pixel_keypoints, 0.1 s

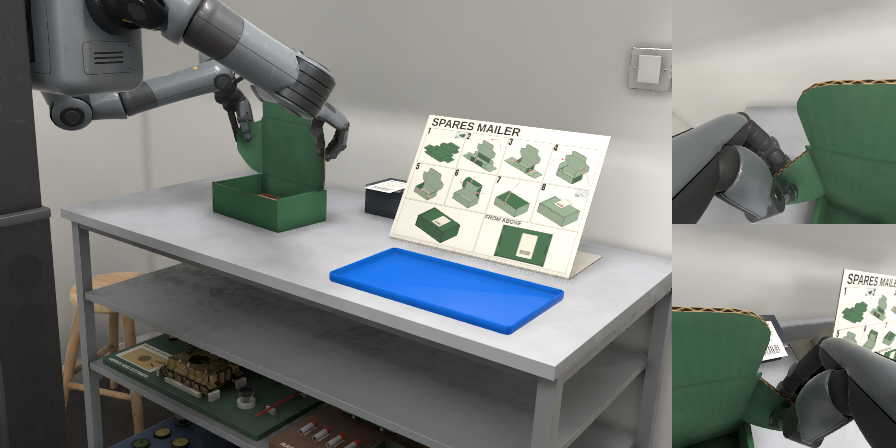R -22 -170 1785, -15 85 50, 99 10 14, 0, tips 16 35 123, 24 49 123, 6 49 123, -13 49 121. L -224 -226 1970, 24 96 15, -4 17 -99, 0, tips 17 -37 123, 24 -51 122, 6 -52 123, -13 -52 120. Base. Camera 1307, 2 -96 -28

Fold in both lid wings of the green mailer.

R496320497482388500491390499t505531485i499488494m500493497r501496498 L397301499412368496412368496t505471486i499511495m500508496r500504498 B500500500
